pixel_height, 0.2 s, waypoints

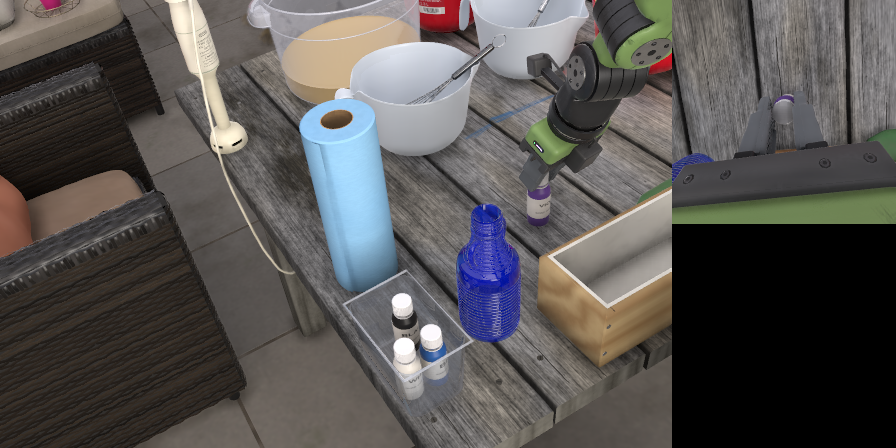R 175 636 742, -22 91 35, 85 0 53, 23. Camera 723, -11 67 73, 99 17 0

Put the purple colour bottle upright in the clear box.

R538173088501500500497
